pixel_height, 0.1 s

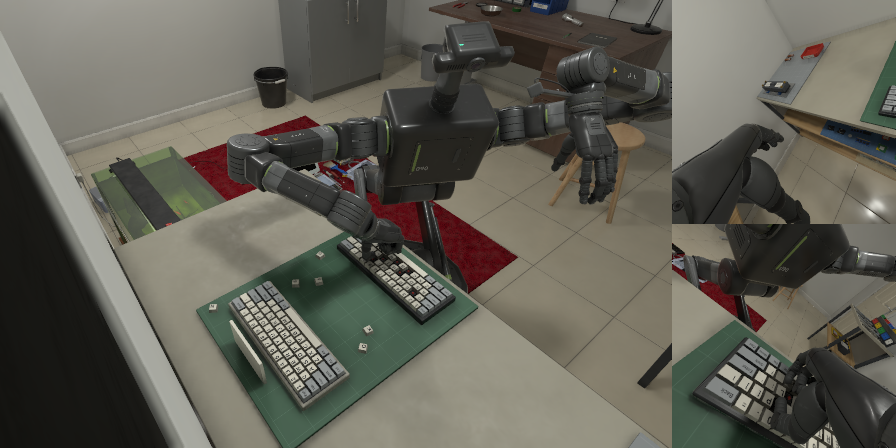R 90 720 722, 0 100 0, 79 0 61, 10, tips 17 29 108, 17 65 108, 6 44 75, -9 40 66, -21 39 59. L 481 512 722, 0 100 0, -13 0 99, 96, tips 15 12 123, 21 -106 124, 4 -106 125, -13 -107 122, -28 -104 102. Base. Camera 754, -1 65 76, 100 2 0

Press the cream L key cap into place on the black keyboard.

R368251041500497500504t500499499i500501500m500500500r500500500l500500500 L570180243500500500500 B500500500
